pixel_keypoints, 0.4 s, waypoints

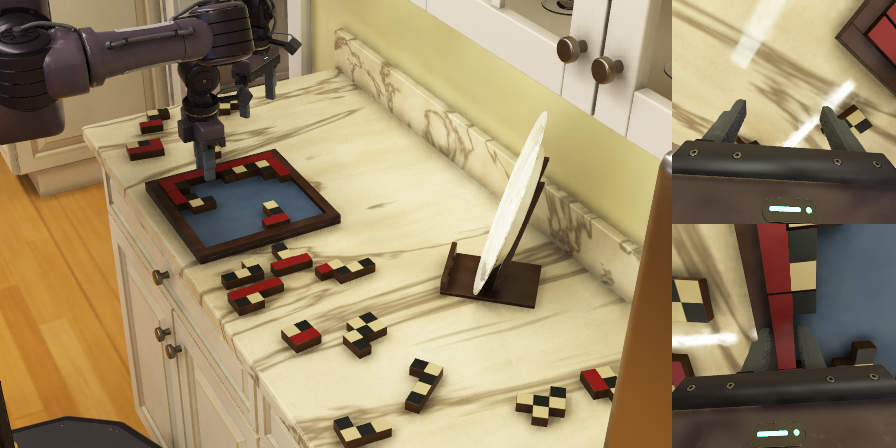R -254 -106 2074, -1 83 56, 47 49 -73, 31. L -163 -253 2214, 0 83 55, -50 48 -72, 86. Base. Camera 1096, 0 -83 -55

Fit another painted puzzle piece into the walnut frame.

R368318482367394482376410484 L419238500 B500500500
